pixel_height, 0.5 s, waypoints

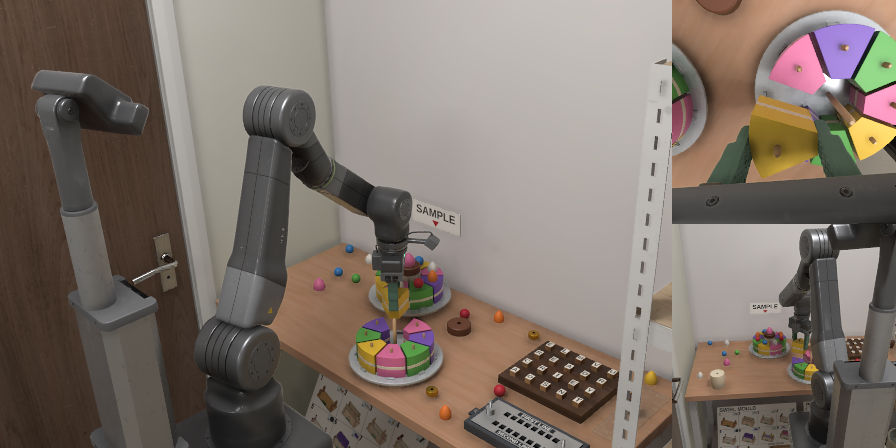R 73 876 1510, 0 100 0, -13 0 -99, 53. Base. Camera 999, -3 41 91, 100 7 0

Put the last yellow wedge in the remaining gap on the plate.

R396299123500506500490 B500500500
